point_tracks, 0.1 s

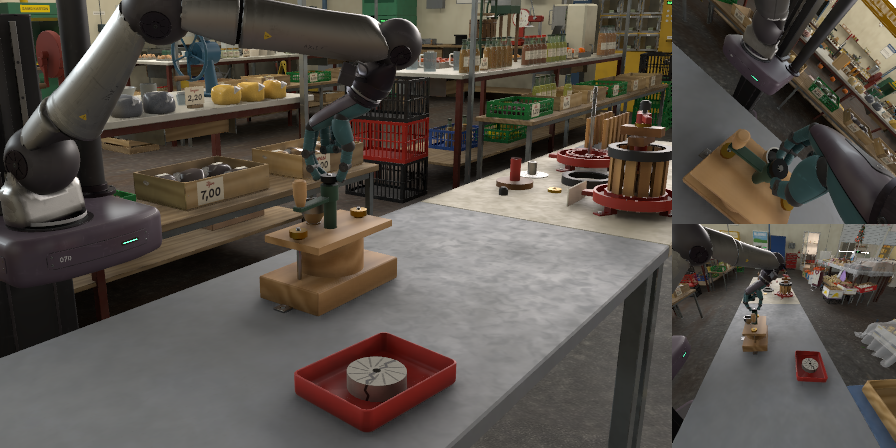R -11 -85 1149, 1 96 28, -86 -14 50, 26, tips 15 25 124, 24 66 125, 6 65 125, -10 40 66, -21 39 60. Base. Camera 446, -1 -96 -28
0: (327.3, 98.8, 1.115)
1: (340.1, 173.2, 1.137)
2: (316.7, 170.4, 1.160)
3: (0.015, 0.025, 0.124)
4: (0.024, 0.066, 0.125)
5: (0.006, 0.065, 0.125)
6: (-0.010, 0.040, 0.066)
7: (-0.021, 0.039, 0.060)
base: (0.000, 0.000, 0.000)

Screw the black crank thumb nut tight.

0: (327.3, 98.7, 1.115)
1: (339.4, 173.0, 1.138)
2: (317.3, 170.4, 1.160)
3: (0.015, 0.024, 0.124)
4: (0.024, 0.061, 0.125)
5: (0.006, 0.060, 0.125)
7: (-0.022, 0.039, 0.059)
